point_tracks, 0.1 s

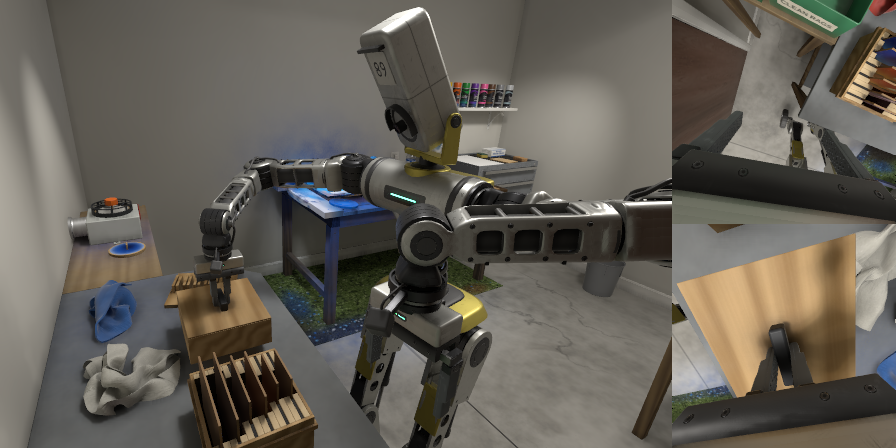R -289 190 953, -4 94 35, -88 13 -45, 18. L 93 207 511, -4 94 35, -62 -30 72, 110. Base. Camera 650, 4 -94 -35
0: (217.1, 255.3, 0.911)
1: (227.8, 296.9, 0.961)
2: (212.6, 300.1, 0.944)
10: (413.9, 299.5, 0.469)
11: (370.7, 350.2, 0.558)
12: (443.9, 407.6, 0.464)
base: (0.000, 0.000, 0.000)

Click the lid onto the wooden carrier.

0: (215.4, 235.5, 0.892)
1: (222.9, 279.7, 0.938)
2: (214.6, 281.3, 0.929)
10: (414.0, 299.2, 0.469)
11: (370.8, 350.0, 0.558)
12: (443.9, 407.3, 0.464)
